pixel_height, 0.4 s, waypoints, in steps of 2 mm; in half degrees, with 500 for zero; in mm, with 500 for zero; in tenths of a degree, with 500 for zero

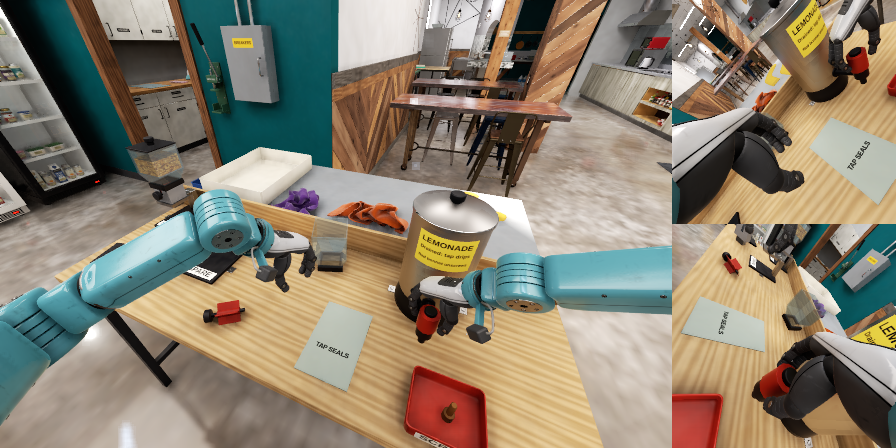R 196 477 327, 0 100 -2, -55 1 83, 45, tips 15 17 124, 24 77 125, 6 77 125. L -85 401 372, -1 100 0, -61 0 -79, 40, tips 15 -19 124, 24 -74 125, 7 -74 125. Base. Camera 1410, 0 58 82, 100 0 0

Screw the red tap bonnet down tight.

R427316468501444501501t500500500i500500500m500500500 L294277505500500500501t500500500i500500500m500499500 B500500500
